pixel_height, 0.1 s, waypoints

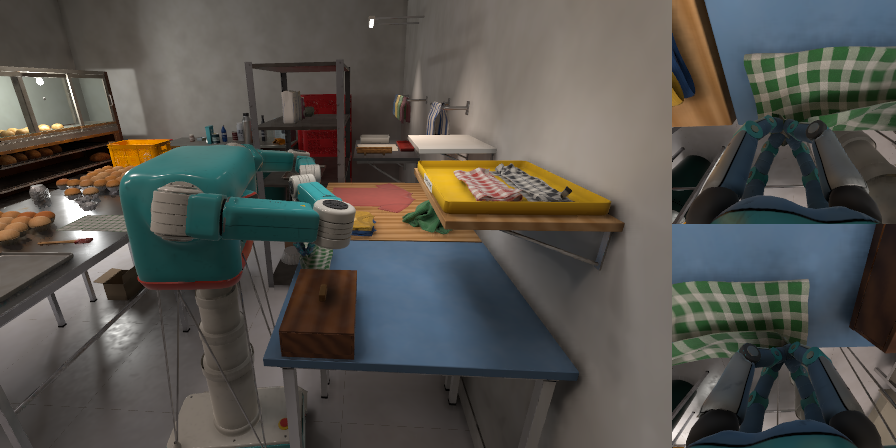R -103 488 979, 0 100 -1, -77 0 -63, 0, tips 0 -4 119, 5 0 123, 0 9 123, -8 0 124. L -96 496 1153, -1 100 0, 62 0 -78, 1, tips 0 7 123, 9 0 123, 0 -7 123, -11 0 123. Base. Camera 567, -1 38 93, 100 2 0

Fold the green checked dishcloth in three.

R304253069501501501500t500520483i463500461m500459459r541500456 L309233062500500500499t500471475i459500460m500539460r541500461 B500500501
